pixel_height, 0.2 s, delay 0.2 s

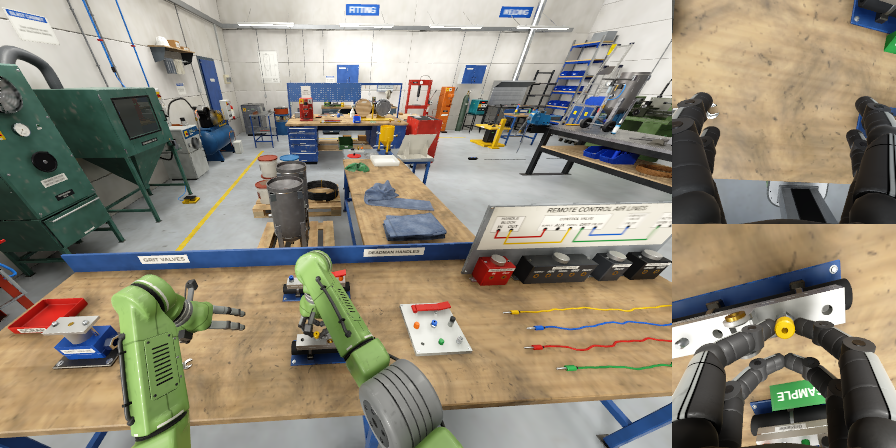R -53 640 408, 0 100 0, -99 0 15, 13, tips 18 -13 146, 18 16 146, -18 6 143, -18 -6 143. L -339 580 375, 7 92 38, 98 -15 17, 126, tips 18 74 147, 18 -74 147, -18 -74 147, -18 74 147. Base. Camera 737, 0 54 84, 100 0 0

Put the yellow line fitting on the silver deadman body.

R314328099501434500506t500496500i500503500m500503500r500497500 L213326157 B500500500
